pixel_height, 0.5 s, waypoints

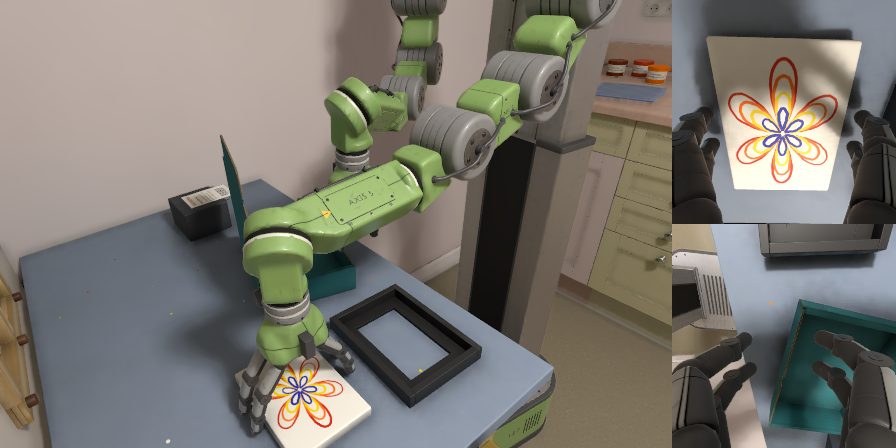R 6 445 718, -4 100 6, -82 0 -57, 64, tips 18 -40 147, 18 40 147, -18 40 147, -18 -40 147. L -84 524 424, 0 100 0, 80 0 60, 126, tips 18 79 144, 18 -79 143, -18 -79 143, -18 79 143. Base. Camera 544, -3 51 86, 100 6 0

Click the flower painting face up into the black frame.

R351233099500500500501t500500500i500501500m500501500r500499500 L299385021500500500500t500497501i500502501m500502501r500498501 B500500500
